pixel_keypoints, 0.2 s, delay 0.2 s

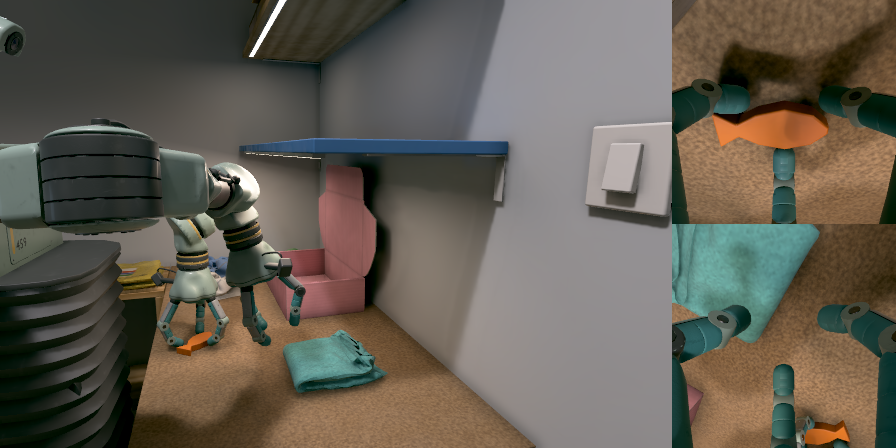R -107 173 711, 26 94 23, -93 31 -20, 54, tips 0 -35 146, 31 18 146, -30 17 146. L -280 232 845, 0 99 17, -17 -17 97, 53, tips 0 35 139, 30 -17 139, -30 -17 139. Base. Camera 385, 1 -99 -17

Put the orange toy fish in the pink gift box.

R415554500456640499417661501t500500500i499500500m500500500 L358589502364663498358685505t500499500i497501498m503502498 B500500500
